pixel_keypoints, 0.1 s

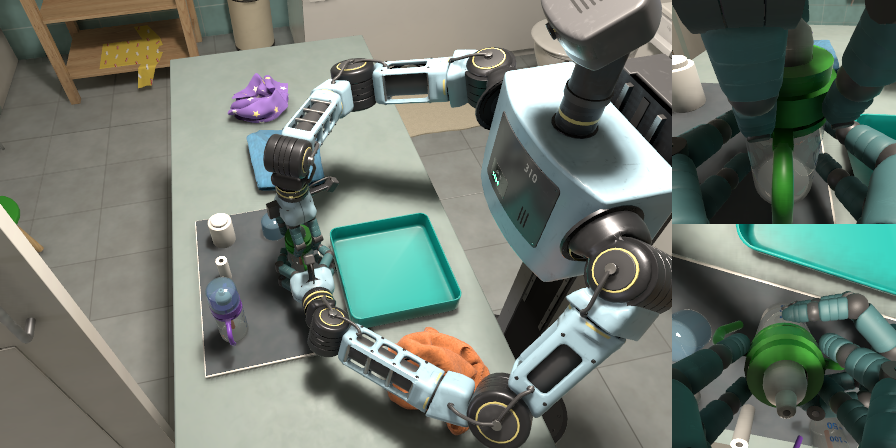R -75 26 1044, 2 64 77, 48 67 -57, 48, tips 19 -31 130, 19 33 131, -19 32 131, -19 -31 131. L -71 67 1079, -27 -55 79, 96 -22 17, 49, tips 19 32 131, 19 -33 131, -19 -32 130, -19 31 131. Base. Camera 937, -2 -64 -76

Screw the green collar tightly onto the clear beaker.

R457458500454497504471539496t500493501i500508500m500507500r500491500 L478602500478541499453551501t500481496i500529491m500528491r500473492 B500500500
